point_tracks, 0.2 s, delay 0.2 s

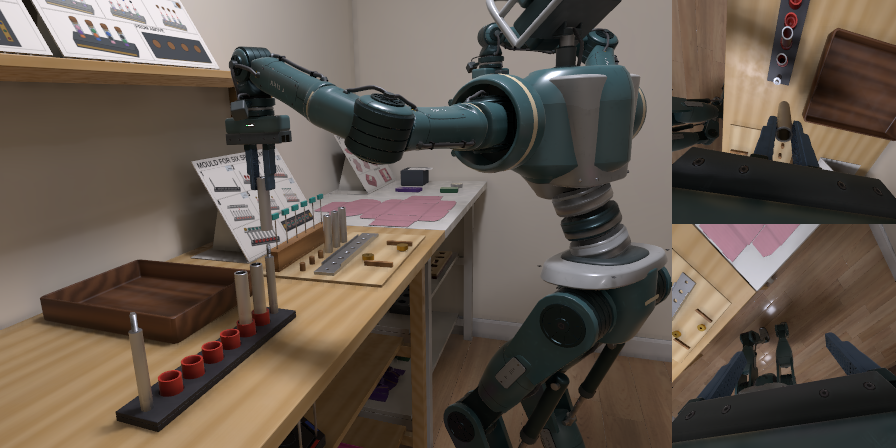R 440 -318 1413, 5 97 23, 80 -18 58, 110. L -135 -75 913, 5 97 22, -92 -4 40, 21. Base. Camera 377, -5 -97 -23
0: (489.7, 68.0, 1.385)
1: (474.6, 112.9, 1.375)
2: (502.6, 110.7, 1.450)
10: (255.9, 116.0, 0.887)
11: (252.4, 182.3, 0.921)
12: (271.3, 182.4, 0.905)
base: (0.000, 0.000, 0.000)

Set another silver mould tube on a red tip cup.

0: (489.8, 67.9, 1.385)
1: (474.6, 112.9, 1.375)
2: (502.6, 110.7, 1.450)
10: (230.1, 117.3, 0.795)
11: (229.8, 191.1, 0.826)
12: (244.8, 191.3, 0.814)
